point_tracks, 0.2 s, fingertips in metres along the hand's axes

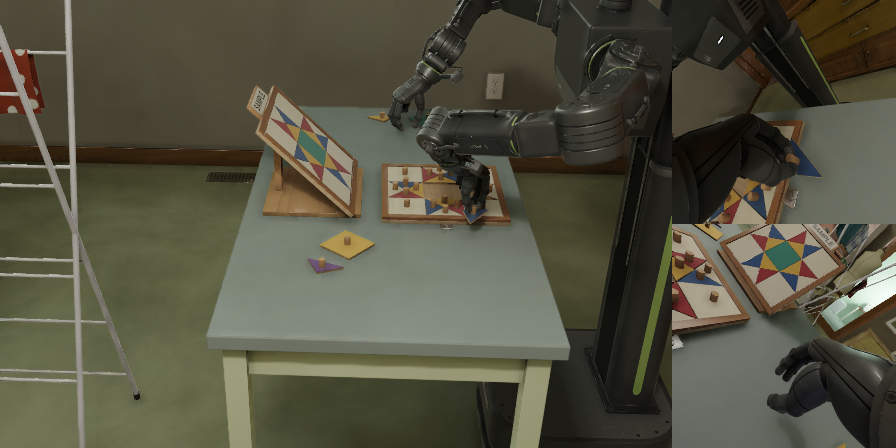R 170 -236 1968, 0 88 48, -95 15 -27, 24, tips 12 21 105, 20 58 105, 6 58 105, -8 34 55, -18 33 50. L 262 -35 1597, 0 88 48, -71 33 -62, 4, tips 13 -30 104, 20 -50 105, 6 -44 105, -9 -34 53, -18 -34 48. Base. Camera 797, 0 -88 -48
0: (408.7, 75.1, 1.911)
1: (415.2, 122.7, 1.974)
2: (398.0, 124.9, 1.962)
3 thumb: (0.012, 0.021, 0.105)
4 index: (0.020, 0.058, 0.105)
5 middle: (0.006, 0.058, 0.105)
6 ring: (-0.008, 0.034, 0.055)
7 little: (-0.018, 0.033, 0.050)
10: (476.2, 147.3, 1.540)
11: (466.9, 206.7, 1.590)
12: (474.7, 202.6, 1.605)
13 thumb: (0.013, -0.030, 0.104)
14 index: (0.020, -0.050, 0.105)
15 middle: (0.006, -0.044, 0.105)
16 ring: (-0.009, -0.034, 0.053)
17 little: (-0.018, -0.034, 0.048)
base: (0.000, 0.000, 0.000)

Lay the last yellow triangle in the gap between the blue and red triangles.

0: (394.2, 63.7, 1.983)
1: (401.1, 110.6, 2.043)
2: (383.4, 111.4, 2.037)
6 ring: (-0.008, 0.034, 0.056)
7 little: (-0.017, 0.033, 0.049)
10: (478.7, 133.0, 1.598)
11: (469.0, 189.6, 1.653)
12: (477.9, 188.1, 1.659)
13 thumb: (0.014, -0.033, 0.103)
14 index: (0.020, -0.047, 0.105)
